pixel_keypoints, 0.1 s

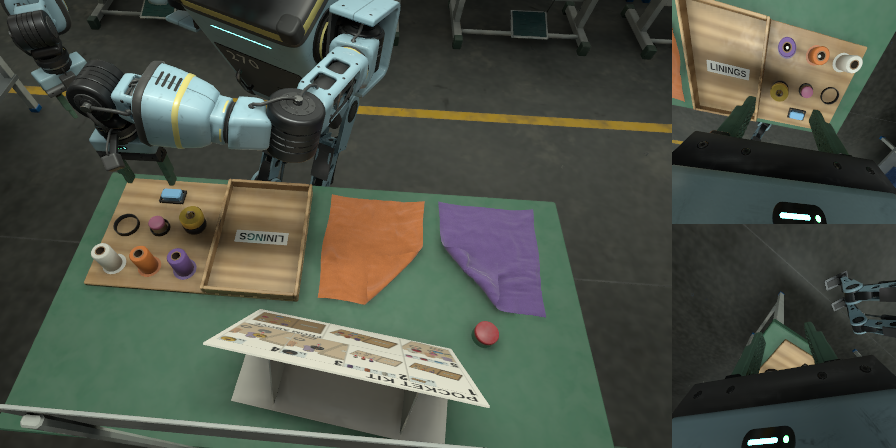R -639 -300 1047, 0 53 85, 71 -60 37, 56. L -371 -94 820, 1 56 83, -100 -6 6, 76. Base. Camera 920, 0 -52 -85

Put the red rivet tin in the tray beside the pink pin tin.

R223264501236334501264313501 L313376484314444482362442487 B500500500
